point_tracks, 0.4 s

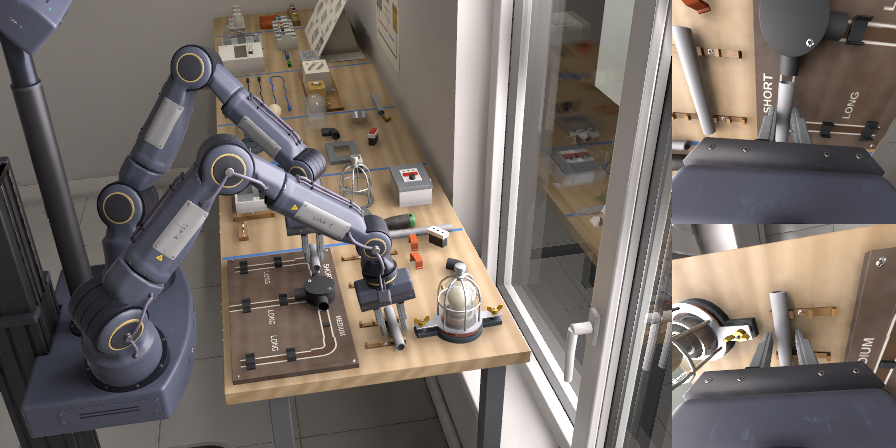R 117 208 1585, 22 82 53, -97 26 0, 31. L -50 72 1763, 6 85 52, -99 12 -9, 18. Base. Camera 1023, -6 -85 -52
0: (381.2, 279.2, 1.521)
1: (404.7, 321.9, 1.584)
2: (380.3, 328.4, 1.585)
10: (308.9, 208.9, 1.701)
11: (304.3, 255.7, 1.761)
12: (321.1, 253.6, 1.764)
base: (0.000, 0.000, 0.000)

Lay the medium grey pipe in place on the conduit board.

0: (381.2, 279.0, 1.521)
1: (397.4, 323.7, 1.584)
2: (387.7, 326.3, 1.585)
10: (308.8, 208.9, 1.701)
11: (308.3, 255.2, 1.762)
12: (317.1, 254.1, 1.764)
